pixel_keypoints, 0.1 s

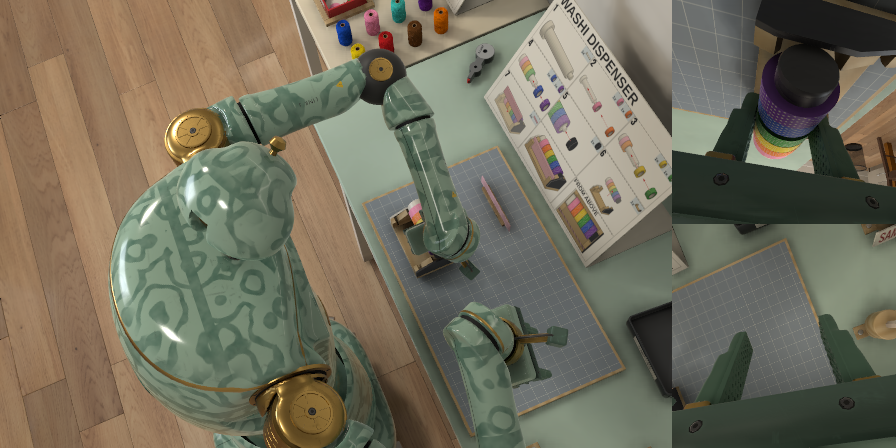R 311 202 1254, 57 24 78, 20 89 -42, 58. L 174 6 1527, -7 -6 100, -92 40 -4, 42. Base. Camera 1469, -13 -40 -91

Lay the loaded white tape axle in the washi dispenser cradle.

L603514503580513503602499503 B500500500
